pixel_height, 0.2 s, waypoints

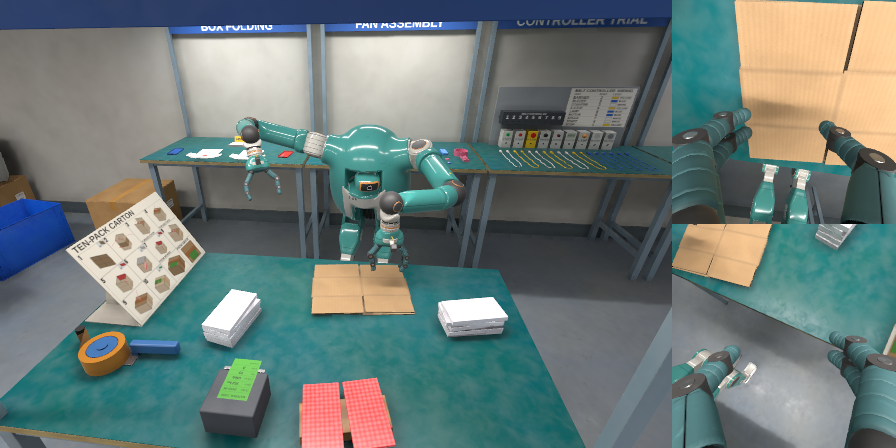R -284 525 1262, 22 88 -43, -93 6 -36, 99, tips 0 -59 146, 12 57 147, -12 58 146. L 167 676 980, 2 100 1, -100 2 0, 75, tips 0 48 146, 12 -44 147, -12 -44 147. Base. Camera 765, -1 46 89, 100 1 0

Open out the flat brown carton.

R275201217501482509501t500501500i500500500m500499501 L387266088499499500497t500495499i500504500m500504500 B500500500
